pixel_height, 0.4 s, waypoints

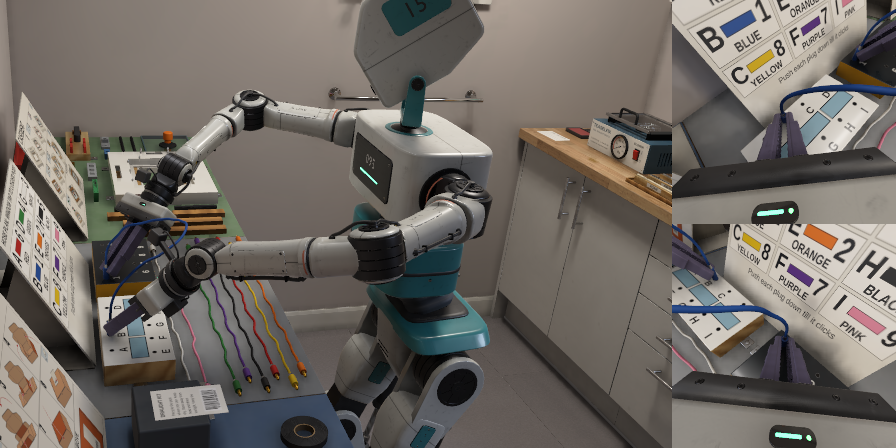R -409 775 1476, -41 70 -58, -82 -1 57, 11. L -337 770 1242, -67 71 22, 32 1 95, 10. Base. Camera 840, 4 39 92, 100 -10 0

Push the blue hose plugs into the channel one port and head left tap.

R111281030507500494489 L117343032498500491490 B500500500
